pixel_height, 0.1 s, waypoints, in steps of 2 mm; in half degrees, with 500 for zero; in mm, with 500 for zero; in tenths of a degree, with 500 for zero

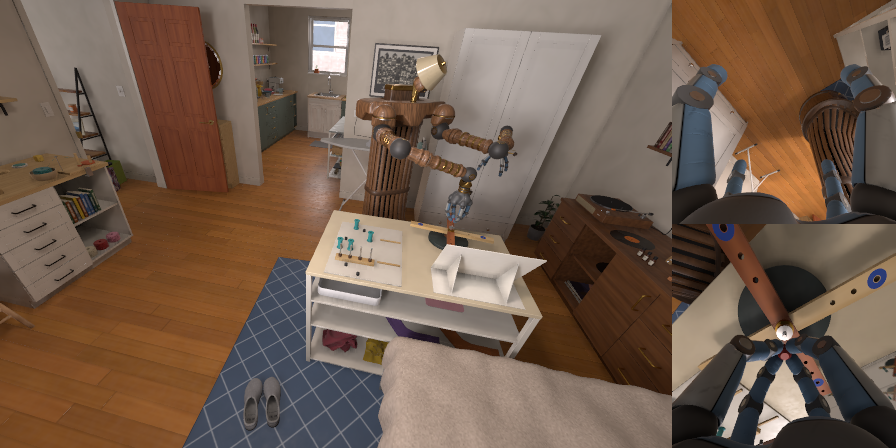R 759 822 1444, 0 100 0, -7 0 -100, 13, tips 0 -16 178, 17 0 179, 0 17 178, -16 0 178. L 1245 711 2051, 0 100 0, 6 0 -100, 195, tips 0 110 179, 110 0 179, 0 -110 179, -110 0 179. Base. Camera 1790, 3 53 85, 100 -6 0

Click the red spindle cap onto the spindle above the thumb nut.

R453218483500500500487t500518488i472499482m501472482r527500482 L491168539500500500500 B500500500
